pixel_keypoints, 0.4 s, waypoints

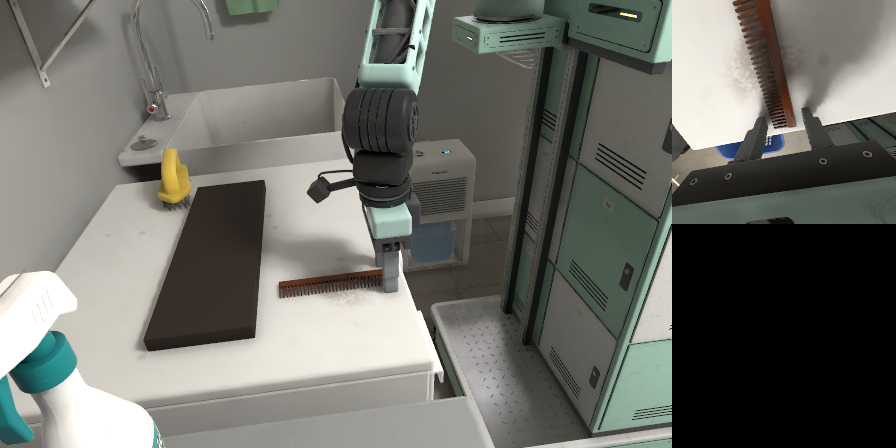R 72 67 654, 8 85 52, -10 -52 85, 49. Camera 417, -8 -85 -52

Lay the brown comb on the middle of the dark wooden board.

R546459501552582517546555486
